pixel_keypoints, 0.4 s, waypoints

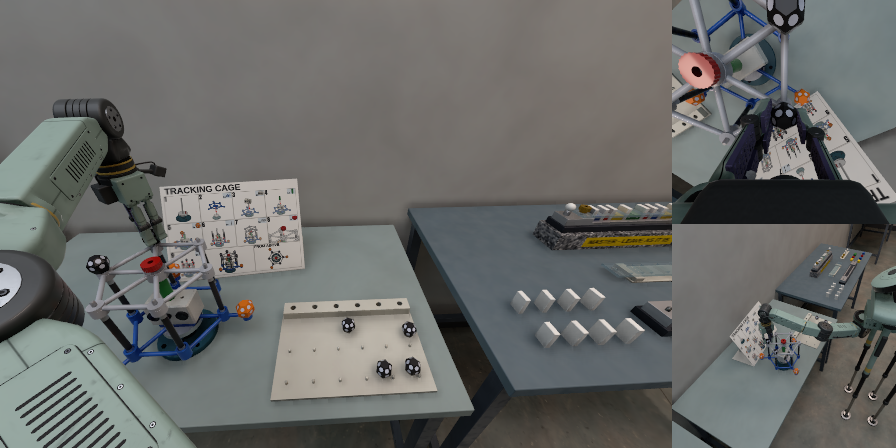R -433 20 575, -1 83 56, -89 -26 38, 30. Base. Camera 581, 0 -84 -55

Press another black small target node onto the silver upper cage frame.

R290444508317515516312512496 B500500500
